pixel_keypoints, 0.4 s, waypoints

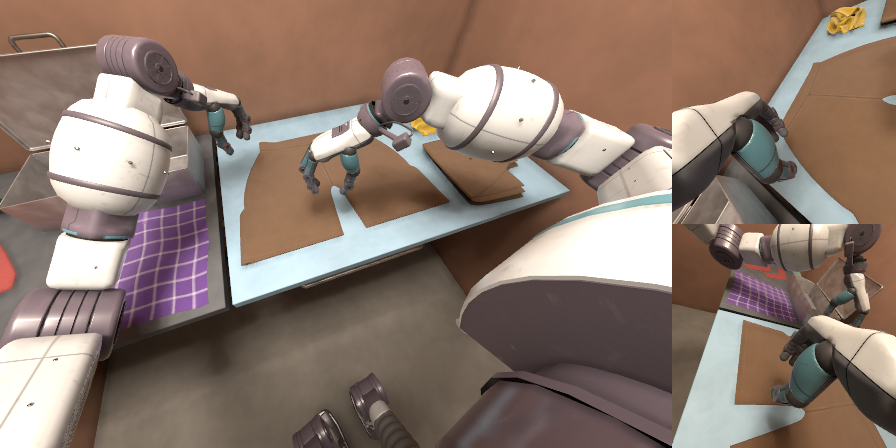R -16 -91 551, -8 61 79, -99 -12 0, 50, tips 21 23 153, 30 93 155, 6 93 154. L -278 -232 629, 0 56 83, -34 78 -53, 50, tips 21 -23 153, 30 -93 155, 6 -93 154. Base. Head -32 56. Camera 1396, 0 -56 -83

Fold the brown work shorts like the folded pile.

R455385426480448452447451445t500500500i500500499m500500500 L381309499391388496407363503t500500500i500500500m500500500 B500500500
